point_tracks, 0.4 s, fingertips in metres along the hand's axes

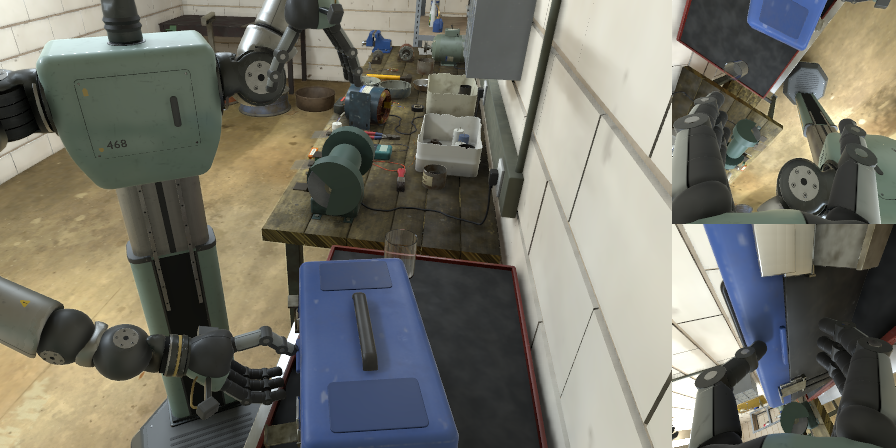R -84 218 762, 92 17 36, -34 81 47, 58, tips 0 -29 143, 23 47 147, 0 47 147, -23 47 147. L -38 -252 839, 0 85 53, -93 19 -32, 126, tips 0 76 145, 23 -74 147, 0 -74 147, -23 -74 147. Camera 1687, 0 -85 -53
0: (204.2, 356.4, 0.718)
1: (288.7, 344.3, 0.743)
2: (274.6, 378.0, 0.781)
3 thumb: (0.000, -0.029, 0.143)
4 index: (0.023, 0.047, 0.147)
5 middle: (0.000, 0.047, 0.147)
6 ring: (-0.023, 0.047, 0.147)
10: (311.5, 2.4, 0.775)
11: (272.2, 82.0, 0.816)
12: (351.7, 73.7, 0.862)
13 thumb: (0.000, 0.076, 0.145)
14 index: (0.023, -0.074, 0.147)
15 middle: (0.000, -0.074, 0.147)
16 ring: (-0.023, -0.074, 0.147)

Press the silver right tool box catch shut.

0: (205.6, 356.5, 0.717)
1: (292.0, 340.2, 0.738)
2: (274.1, 382.1, 0.784)
3 thumb: (0.000, -0.049, 0.145)
4 index: (0.023, 0.047, 0.146)
10: (312.5, 2.7, 0.775)
11: (273.2, 82.4, 0.815)
12: (352.6, 74.0, 0.861)
